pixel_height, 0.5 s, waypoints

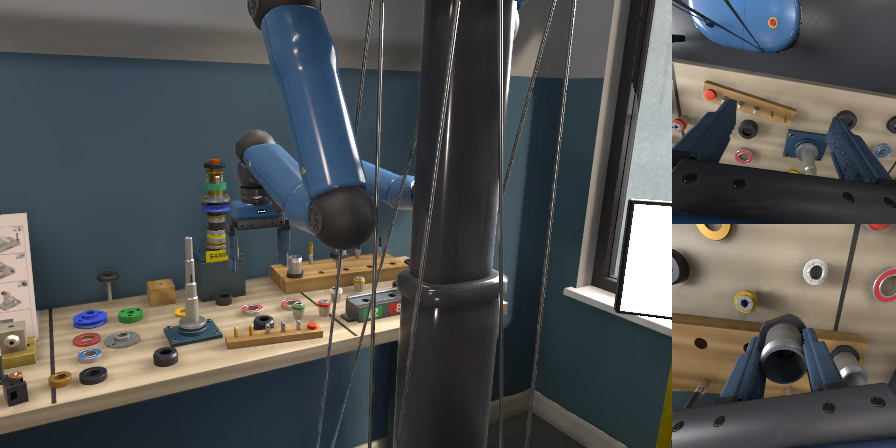R 18 410 1434, -1 100 0, -76 0 -66, 40. L -149 326 1017, 0 100 0, -89 0 -46, 94. Base. Camera 548, 0 24 97, 100 -2 0

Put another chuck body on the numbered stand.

R392264125499542500461 L258260222500500500500 B500500500
